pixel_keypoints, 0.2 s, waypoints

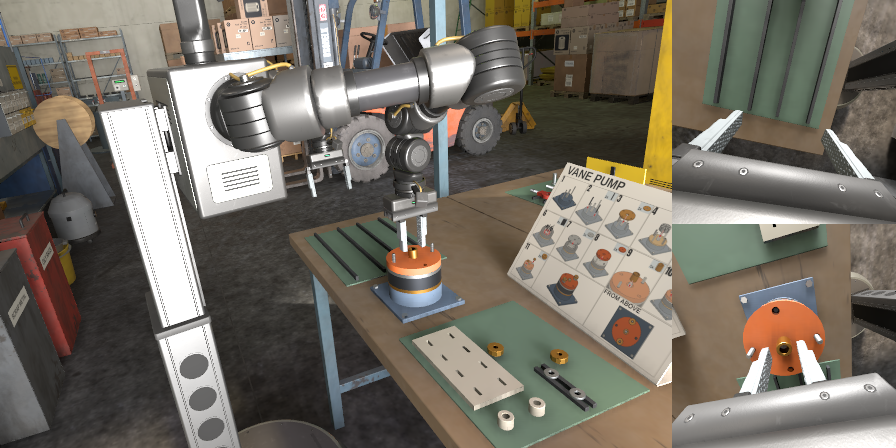R 174 44 1039, 11 92 37, -93 23 -29, 36. L -14 -111 1453, 20 97 14, -92 23 -30, 110. Base. Camera 575, -11 -92 -37

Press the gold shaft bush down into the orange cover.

R572452500585522500564531499 L487391500 B500500500
